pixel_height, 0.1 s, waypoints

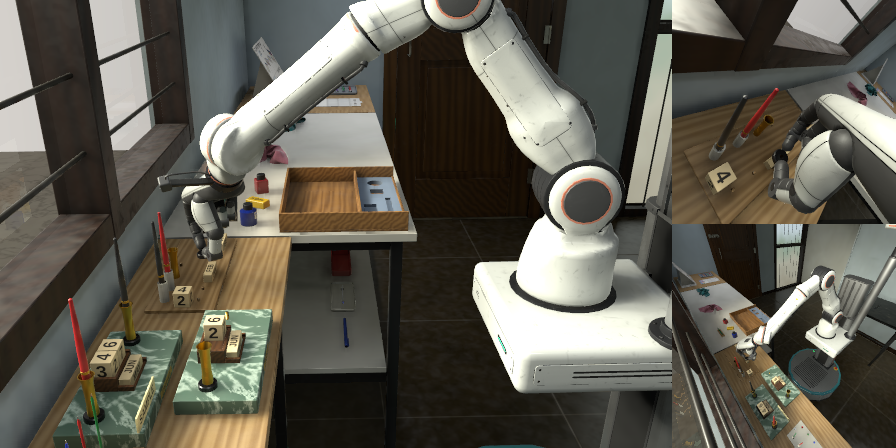R -259 518 1081, -2 100 3, -48 -4 88, 9, tips 25 45 154, 25 86 156, 9 64 89, -14 60 80, -31 60 72. Base. Camera 592, 0 39 92, 100 1 0

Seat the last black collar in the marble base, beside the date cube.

R216273078499482499491t501507497i501493497m500500500r500500500l501499501 B500500500
